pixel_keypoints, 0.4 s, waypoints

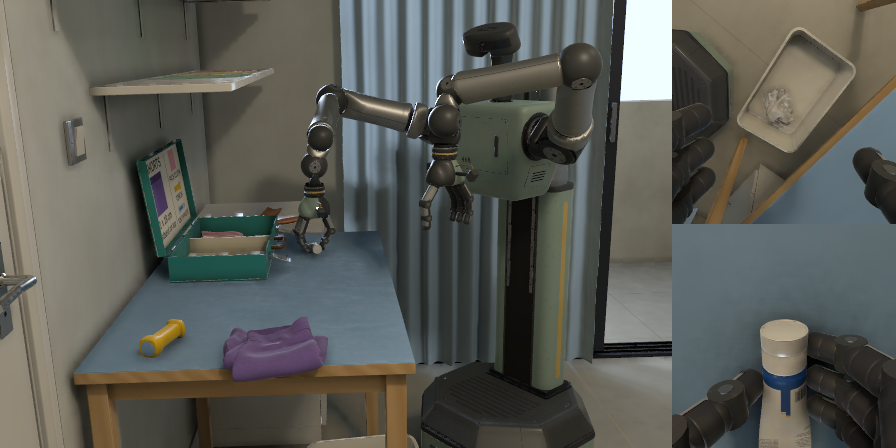R -61 61 2043, 0 97 24, -95 7 -30, 25, tips 0 -21 144, 23 21 146, 0 21 146, -23 21 146. L 257 -11 1682, 2 97 23, -80 16 -57, 89, tips 0 54 145, 23 -53 147, 0 -52 147, -23 -53 147. Base. Camera 1352, -3 -97 -24

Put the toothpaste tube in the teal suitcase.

R478458498482518497473519499t500512496i500494498m500493498r500493498 L606418500588497499623487501t500500500i500501499m500500500r500500500
